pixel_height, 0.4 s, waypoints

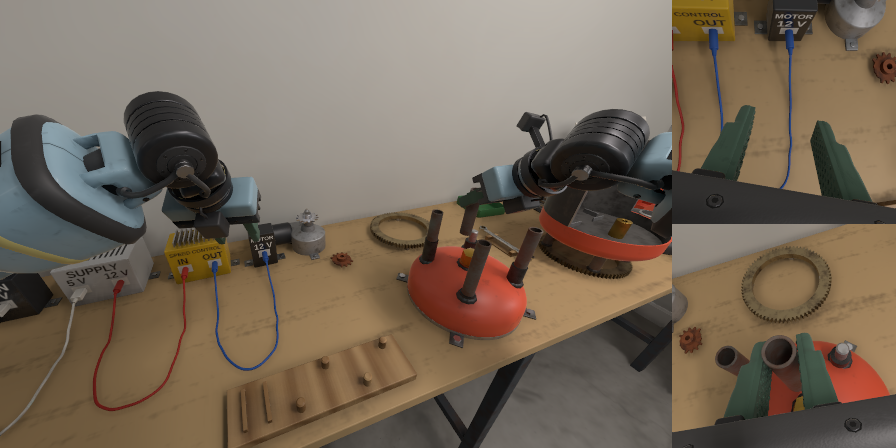R 261 218 466, -21 65 73, 96 0 28, 21. L -165 242 380, -1 86 51, 100 -4 8, 46. Base. Camera 435, 0 50 86, 100 0 0

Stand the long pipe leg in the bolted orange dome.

R484195205500492500479 L248243168492493499500 B500500500
